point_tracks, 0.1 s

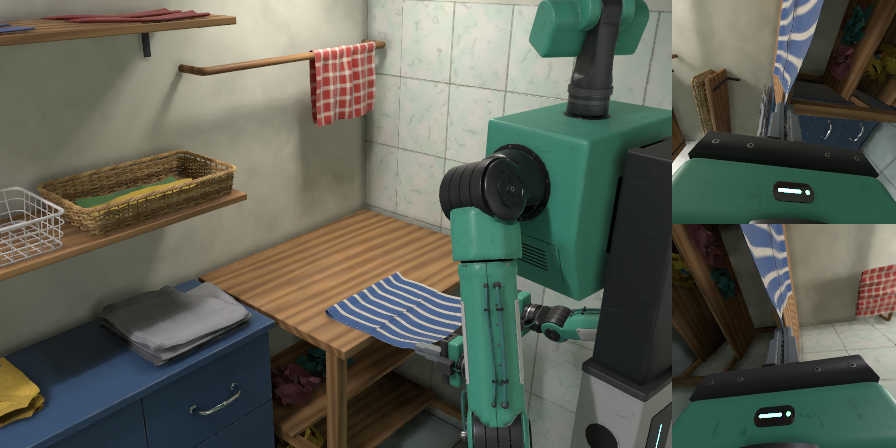R 406 218 1758, -72 -15 67, -8 -95 -30, 2. L 206 302 1567, -73 -14 67, 9 95 30, 2. Base. Camera 894, 0 -92 -38
0: (525.9, 314.3, 1.678)
1: (485.1, 307.2, 1.762)
2: (485.0, 299.8, 1.755)
10: (463.1, 362.3, 1.487)
11: (420.6, 352.0, 1.570)
12: (420.1, 343.9, 1.564)
base: (0.000, 0.000, 0.000)

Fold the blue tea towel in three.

0: (532.3, 315.7, 1.665)
1: (490.9, 308.9, 1.749)
2: (490.8, 302.1, 1.744)
10: (469.8, 364.2, 1.474)
11: (426.7, 354.3, 1.558)
12: (426.2, 346.8, 1.552)
